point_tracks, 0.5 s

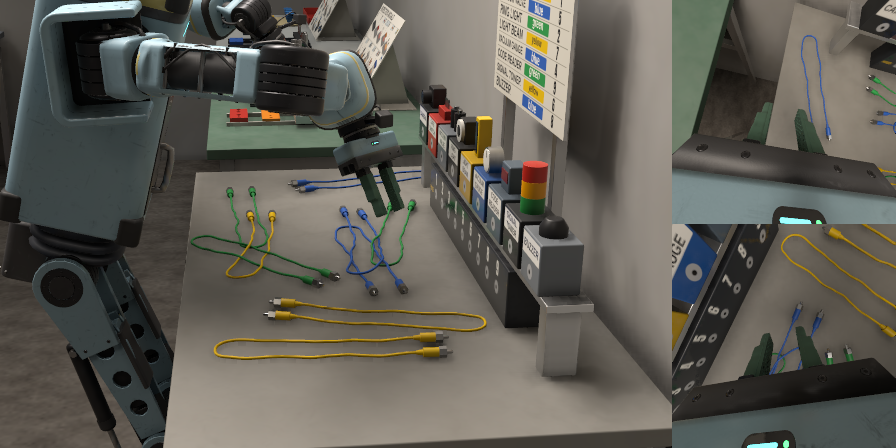R 89 -30 1639, 36 93 -4, -71 24 -67, 33. L -72 -311 2227, 56 76 33, 11 33 -94, 33. Base. Camera 649, 0 -94 -33
0: (362.2, 139.4, 1.645)
1: (398.0, 201.9, 1.657)
2: (376.9, 209.0, 1.622)
10: (273.4, 45.0, 2.187)
11: (304.7, 90.0, 2.202)
12: (303.0, 85.4, 2.252)
base: (0.000, 0.000, 0.000)

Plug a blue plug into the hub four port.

0: (385.7, 186.2, 1.673)
1: (409.9, 252.4, 1.648)
2: (379.5, 254.8, 1.638)
10: (273.5, 45.1, 2.188)
11: (304.7, 90.3, 2.203)
12: (303.0, 85.6, 2.252)
